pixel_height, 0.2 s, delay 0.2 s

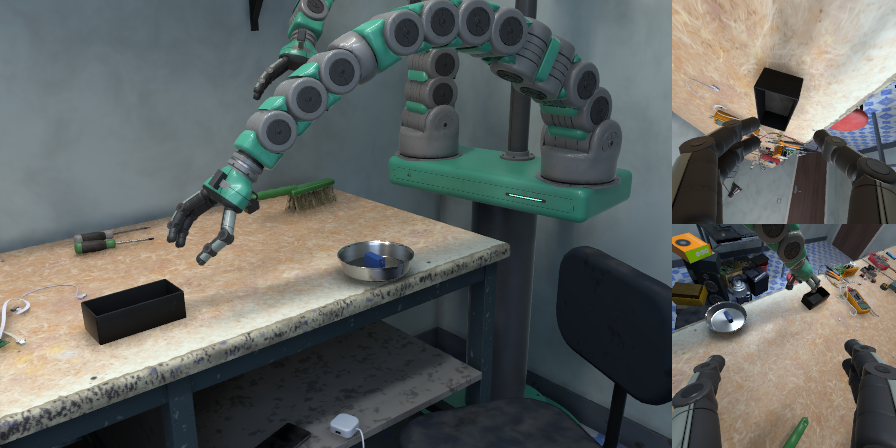R -103 175 1434, -16 69 -71, -97 -23 -1, 126, tips 0 -75 146, 12 74 147, -12 74 147. L -258 367 1031, -58 73 -35, 68 21 -70, 58, tips 0 41 145, 12 -34 147, -12 -34 147. Camera 491, -1 31 95, 100 3 0

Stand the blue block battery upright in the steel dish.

R290097316500500500500 L246235131557471501481t500492499i500509499m500509499
